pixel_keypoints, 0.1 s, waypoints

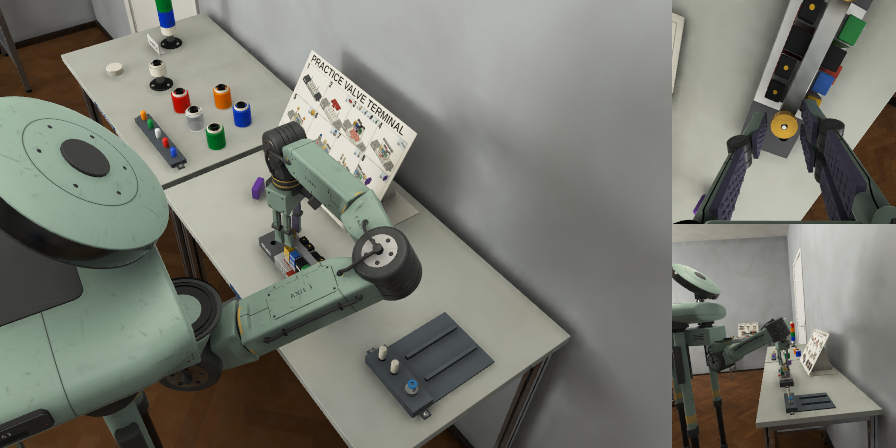R -100 15 1414, -1 70 71, -53 60 -60, 34. Base. Camera 1115, 1 -70 -71

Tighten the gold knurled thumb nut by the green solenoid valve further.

R454435481460485484451510481 B500500500
